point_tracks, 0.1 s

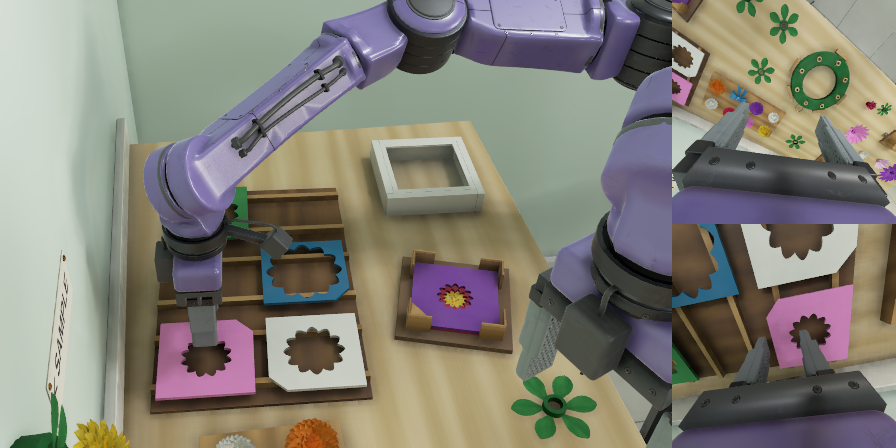R -154 112 938, -4 76 65, 11 65 -75, 44. L 170 124 527, -4 75 66, 55 57 -62, 94. Base. Camera 747, 4 -75 -66
0: (196.4, 242.9, 0.859)
1: (204.7, 298.6, 0.961)
2: (203.8, 338.8, 0.914)
10: (645.0, 283.3, 0.448)
11: (660.4, 476.5, 0.492)
12: (531.6, 353.4, 0.562)
base: (0.000, 0.000, 0.000)

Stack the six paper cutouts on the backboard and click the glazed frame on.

0: (197.2, 251.0, 0.868)
1: (205.3, 305.3, 0.970)
2: (204.3, 345.5, 0.922)
10: (645.4, 283.1, 0.448)
11: (660.7, 476.3, 0.492)
12: (531.8, 353.3, 0.562)
